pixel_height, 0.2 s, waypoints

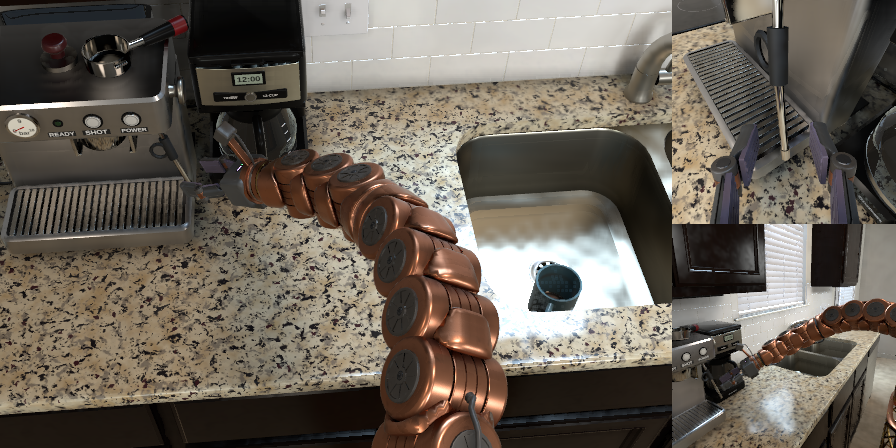R -220 1004 890, -77 44 45, 49 -4 87, 45. Camera 1139, 0 78 62, 100 0 0

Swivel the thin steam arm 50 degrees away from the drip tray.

R184175120500501501463
